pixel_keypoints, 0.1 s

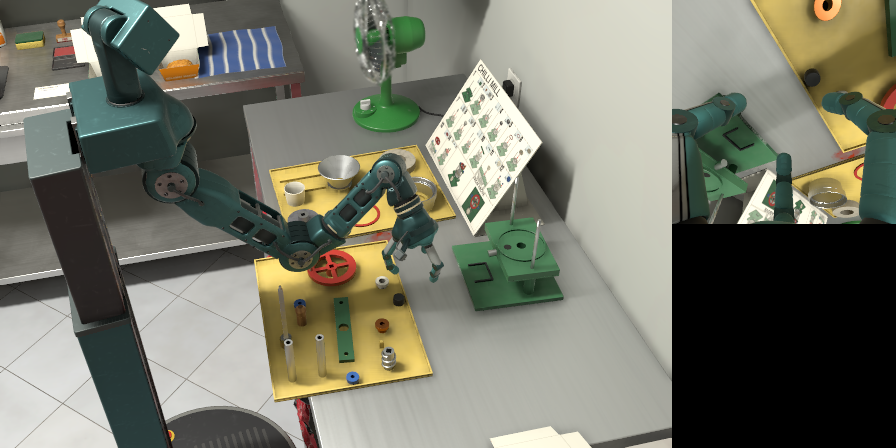R 182 90 1784, 13 72 69, -60 -50 63, 85, tips 0 -50 152, 44 25 152, -44 26 152. Base. Camera 1356, -4 -76 -64

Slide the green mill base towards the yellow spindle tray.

R585487501607556504582525501t500503500i490494500m510494500 B500500500
